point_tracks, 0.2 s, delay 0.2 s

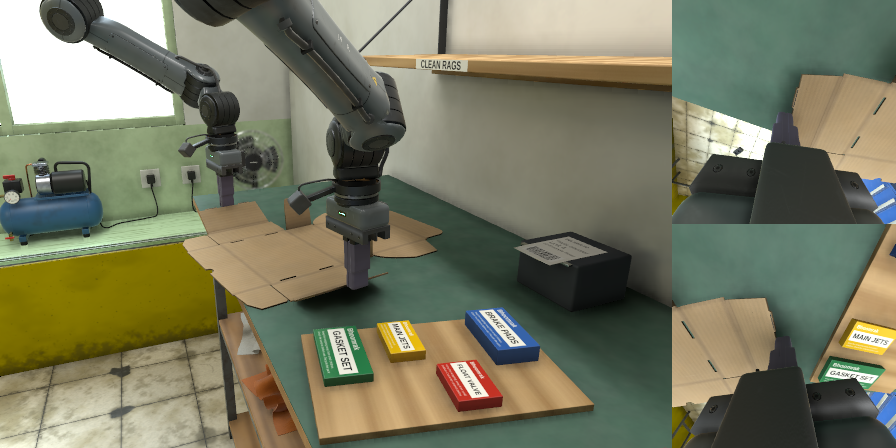R 32 83 777, 2 95 31, 55 25 -80, 0. L -250 -52 1182, 0 94 34, 55 28 -78, 0. Base. Camera 378, -1 -95 -32
0: (355.6, 201.1, 0.740)
1: (352.5, 275.7, 0.785)
2: (360.3, 280.1, 0.769)
10: (221.7, 148.3, 1.142)
11: (227.5, 201.2, 1.175)
12: (224.1, 199.1, 1.190)
base: (0.000, 0.000, 0.000)

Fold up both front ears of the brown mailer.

0: (346.0, 183.4, 0.752)
1: (342.9, 257.3, 0.799)
2: (350.4, 261.4, 0.783)
10: (224.7, 140.2, 1.115)
11: (230.9, 194.7, 1.146)
12: (227.4, 192.8, 1.162)
